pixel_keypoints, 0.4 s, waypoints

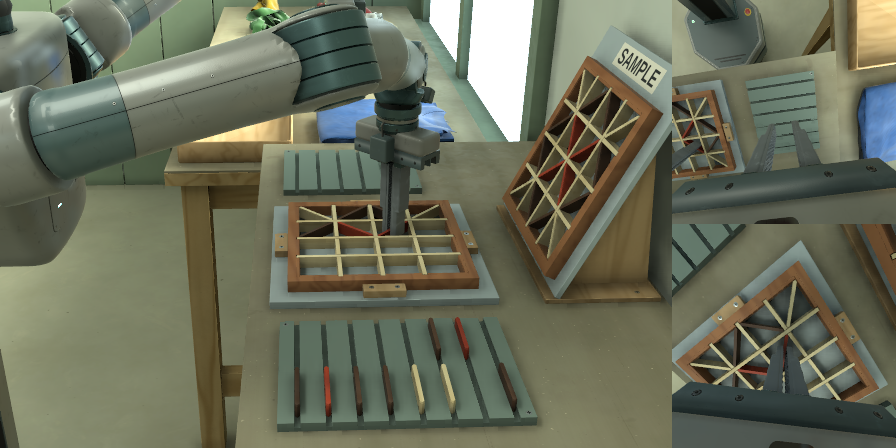R 90 4 1338, -1 90 43, 74 29 -61, 5. L 6 -246 1545, 0 90 43, -4 -43 90, 30. Camera 602, 0 -90 -43

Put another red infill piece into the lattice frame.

R560398501547499505566510498 L503198500502291500504303500
